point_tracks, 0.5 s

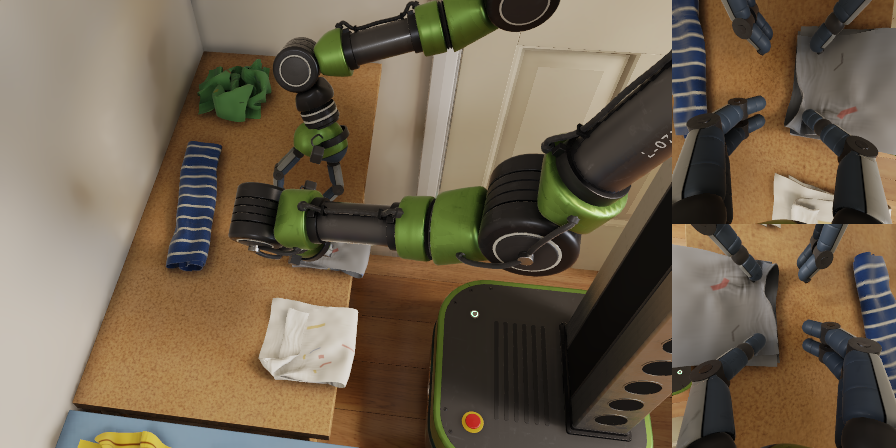R -61 -39 1120, -31 86 40, -95 -27 -16, 40, tips 0 -29 145, 12 28 146, -12 28 147. L -74 31 1072, -19 10 98, 95 28 16, 40, tips 0 29 146, 12 -28 146, -12 -28 147. Base. Camera 1697, -3 -57 -82
0: (321.0, 136.8, 1.073)
1: (316.4, 205.2, 1.125)
2: (283.2, 195.6, 1.115)
3: (0.000, -0.029, 0.145)
4: (0.012, 0.028, 0.146)
5: (-0.012, 0.028, 0.147)
10: (300.3, 236.0, 0.955)
11: (307.6, 246.5, 1.077)
12: (272.8, 236.6, 1.068)
13: (0.000, 0.029, 0.146)
14: (0.012, -0.028, 0.146)
15: (-0.012, -0.028, 0.147)
base: (0.000, 0.000, 0.000)

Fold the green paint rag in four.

0: (319.5, 116.7, 1.044)
1: (305.3, 186.2, 1.096)
2: (272.6, 173.2, 1.079)
5: (-0.012, 0.028, 0.146)
10: (297.3, 224.8, 0.920)
11: (294.5, 235.3, 1.042)
12: (260.2, 222.1, 1.025)
13: (0.000, 0.029, 0.145)
15: (-0.012, -0.029, 0.146)
